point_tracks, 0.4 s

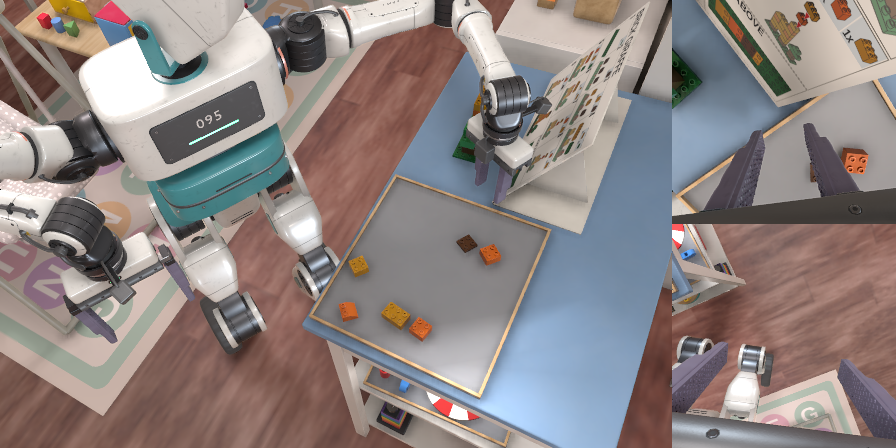R -308 147 961, 11 56 82, -86 47 -20, 128. L 319 -75 1202, 11 55 83, 54 66 -51, 46. Camera 1829, -11 -55 -82
0: (118.1, 276.9, 0.862)
1: (189.4, 289.7, 0.976)
2: (106.5, 334.6, 0.946)
10: (496.4, 148.6, 1.103)
11: (500.3, 197.1, 1.185)
12: (478.6, 176.8, 1.219)

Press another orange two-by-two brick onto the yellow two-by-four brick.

0: (118.2, 277.0, 0.862)
1: (189.4, 289.7, 0.976)
2: (106.6, 334.7, 0.946)
10: (497.5, 196.5, 1.068)
11: (499.1, 244.7, 1.148)
12: (482.3, 219.7, 1.185)
